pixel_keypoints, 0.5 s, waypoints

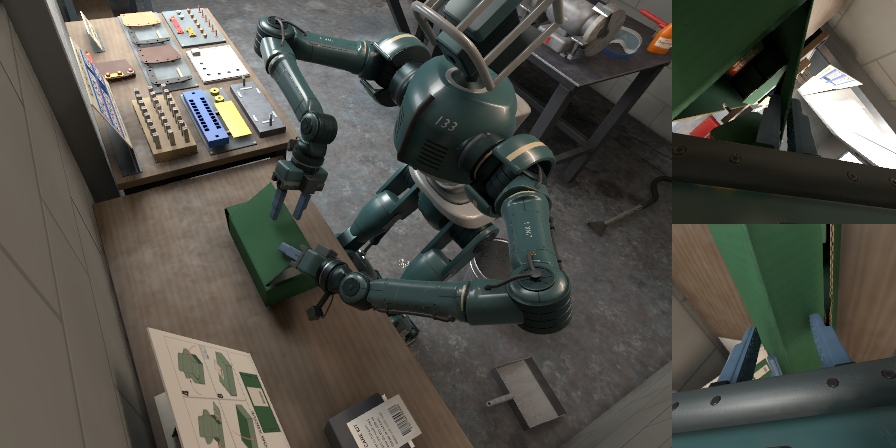R -112 -23 946, -37 83 41, 73 -2 69, 54. L -105 56 906, -72 -33 62, -49 -39 -78, 9. Base. Camera 1647, 13 -63 -77

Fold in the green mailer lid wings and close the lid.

R451426493429498515455491502 L495572524453536519457543511 B500500500
